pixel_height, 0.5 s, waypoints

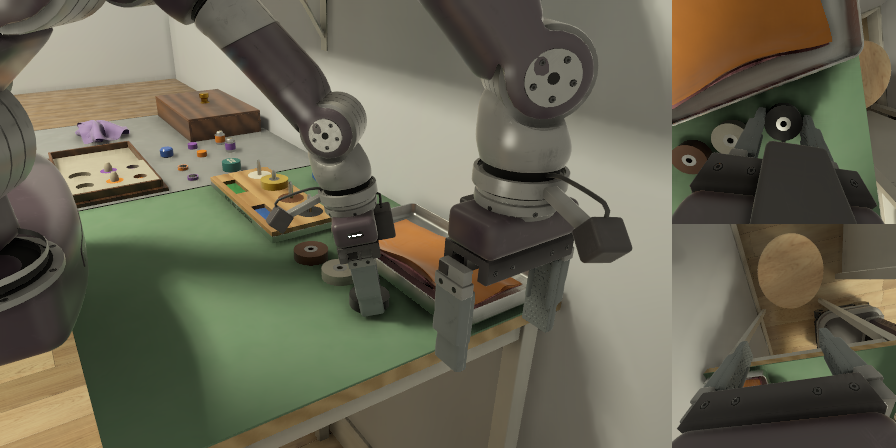R 138 289 392, 0 100 1, -86 1 -51, 94. L 41 381 602, 20 98 0, 0 0 -100, 51. Base. Camera 398, 0 43 90, 100 1 0

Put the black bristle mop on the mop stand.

R496330109 L366266048500500500490
